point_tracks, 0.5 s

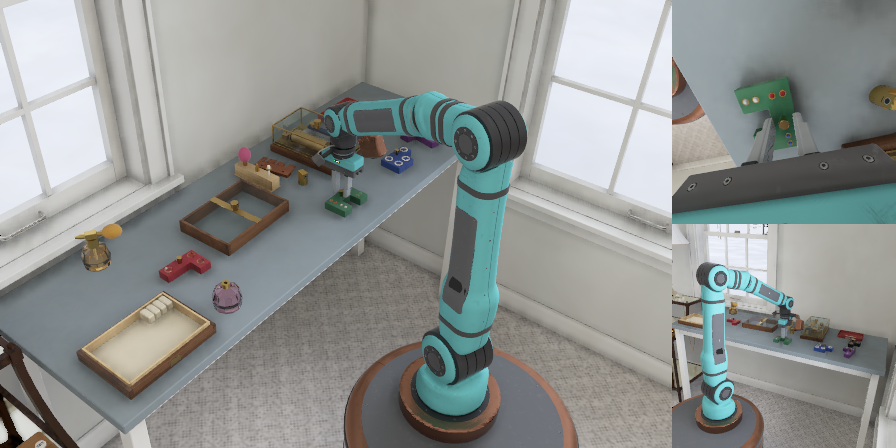R 16 -95 2014, -2 79 61, -79 -39 48, 26. Base. Camera 1956, 2 -79 -61
0: (341.6, 152.4, 1.940)
1: (347.2, 192.0, 2.003)
2: (334.1, 186.0, 2.025)
base: (0.000, 0.000, 0.000)

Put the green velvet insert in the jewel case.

0: (341.8, 151.8, 1.938)
1: (343.6, 189.7, 2.007)
2: (337.9, 187.0, 2.017)
